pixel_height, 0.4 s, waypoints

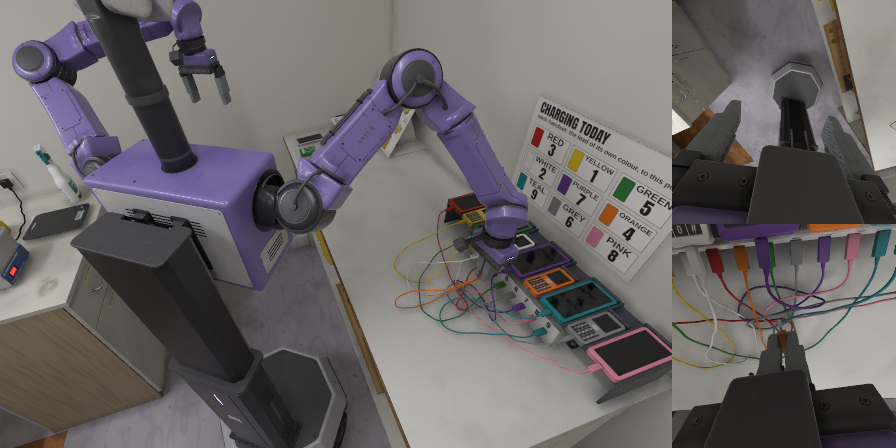R 314 684 529, -1 100 0, 38 1 -92, 9. L -383 341 928, 0 100 0, 95 0 -33, 94. Base. Camera 828, -6 67 74, 100 9 0

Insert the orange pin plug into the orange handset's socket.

R515289117500511499491 L210097487 B500500500
